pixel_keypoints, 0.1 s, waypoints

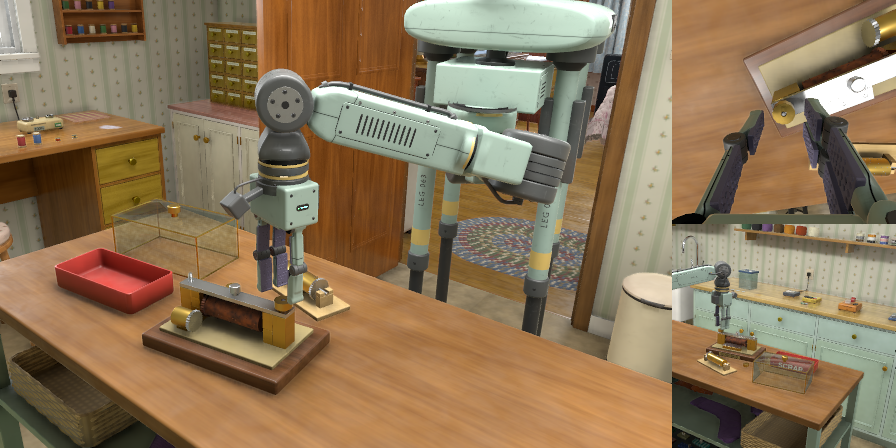R -71 79 803, -3 93 36, -63 -30 72, 41. Base. Camera 1331, 2 -93 -36

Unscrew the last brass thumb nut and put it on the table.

R447461501460598500435574500 B500501500
